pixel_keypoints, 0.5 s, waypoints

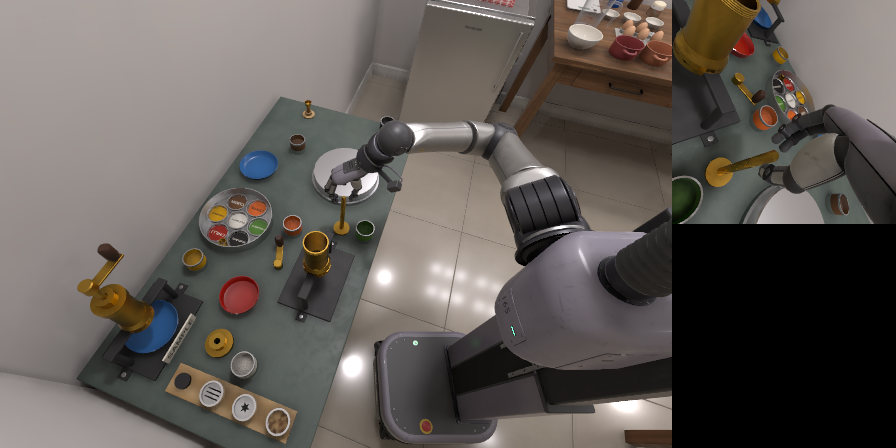R 19 -66 803, -3 54 84, -100 2 -5, 24, tips 13 21 104, 20 58 105, 5 58 105, -8 34 56. Base. Camera 1652, 3 -54 -84

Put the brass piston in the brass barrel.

R508425544514471538499472538t500500500i500500499m500500500r500500500 B500500500
